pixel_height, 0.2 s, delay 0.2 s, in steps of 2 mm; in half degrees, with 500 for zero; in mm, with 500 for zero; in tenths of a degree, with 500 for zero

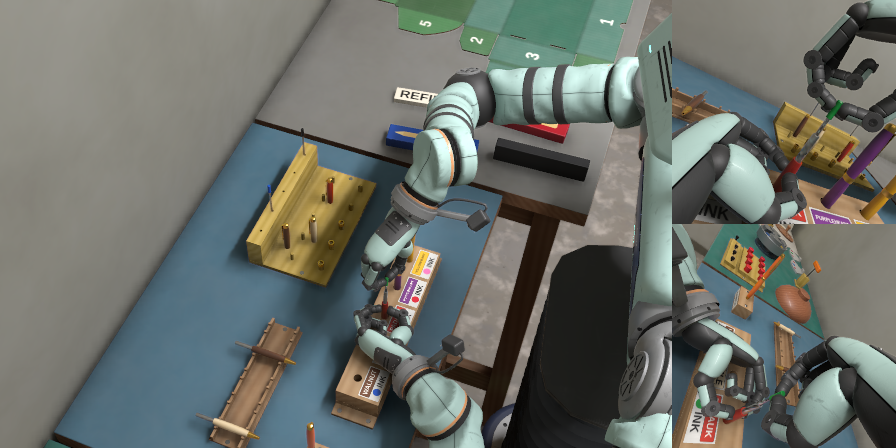R 61 1022 704, -4 100 -5, -78 -6 -62, 0, tips 16 31 90, 17 44 92, 5 38 54. L 65 1084 706, 13 24 96, 99 0 -13, 0, tips 15 -29 90, 15 -47 91, 5 -38 54. Base. Camera 1999, 0 78 62, 100 0 0

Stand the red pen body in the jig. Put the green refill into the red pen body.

R382288481500500500500t501504499i500497498m500500500 L383306457500500500499t501498499i501503498m500500500 B500500500
